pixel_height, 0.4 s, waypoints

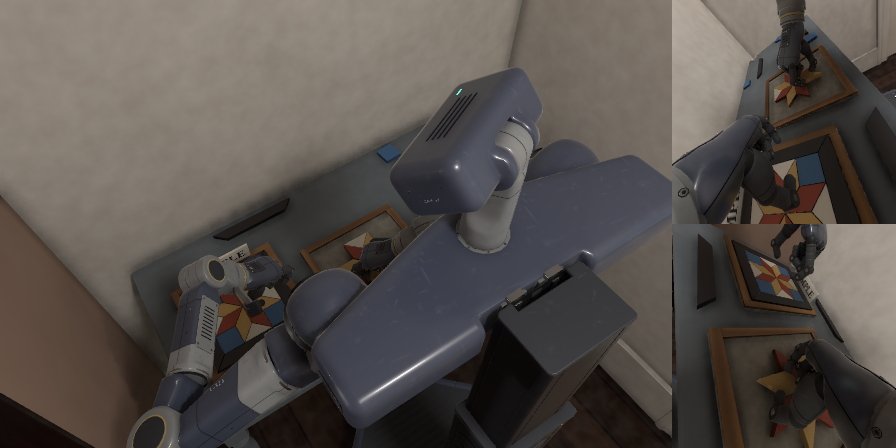R 11 1104 641, 0 100 0, -97 0 25, 17, tips 18 24 107, 18 68 108, 6 45 63, -10 43 56, -22 42 51. L -221 1046 579, 1 100 0, -69 1 -72, 33, tips 16 -14 108, 16 -80 110, 6 -43 74, -10 -40 66, -22 -39 59. Base. Camera 1133, -6 81 59, 100 8 0

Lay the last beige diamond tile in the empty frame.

R376279021498501501485t501509497i501492497m500500500r500500500l500500500 L273294086500500500501t500500500i500500500m500500499r500500500l500500500 B500500500
